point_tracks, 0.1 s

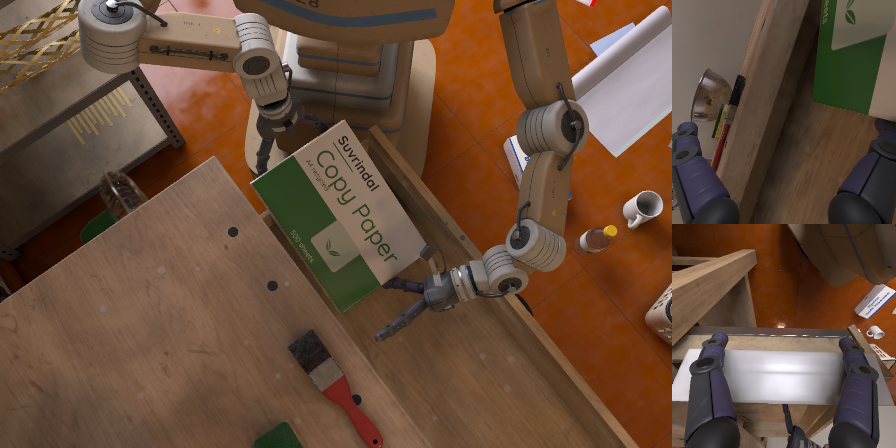R -81 -139 1296, 16 43 89, 81 -57 14, 126, tips 0 -75 146, 0 74 146. L 72 155 1201, -92 32 23, 11 -33 94, 126, tips 0 102 126, 0 -102 129. Camera 1323, 0 -23 -97
0: (278.4, 114.6, 1.189)
1: (261.5, 171.9, 1.286)
2: (323.7, 129.6, 1.306)
3: (0.000, -0.075, 0.146)
4: (0.000, 0.074, 0.146)
10: (439.6, 289.6, 1.174)
11: (377.7, 292.4, 1.269)
12: (372.9, 329.7, 1.132)
13: (0.000, 0.102, 0.126)
14: (0.000, -0.102, 0.129)

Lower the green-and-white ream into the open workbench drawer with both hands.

0: (281.5, 117.7, 1.182)
1: (264.6, 175.6, 1.278)
2: (327.6, 133.6, 1.297)
3: (0.000, -0.074, 0.145)
4: (0.000, 0.074, 0.147)
10: (435.7, 286.3, 1.166)
11: (370.6, 284.9, 1.256)
12: (369.9, 328.4, 1.123)
